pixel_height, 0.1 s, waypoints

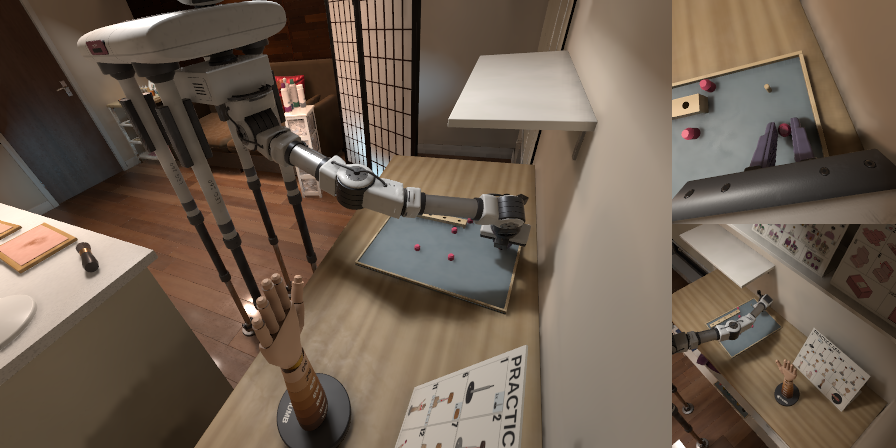R 405 652 690, 28 85 45, 85 -1 -53, 20. Base. Camera 680, -8 60 80, 99 14 0

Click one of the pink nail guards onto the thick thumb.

R501241029500500500480 B501500500
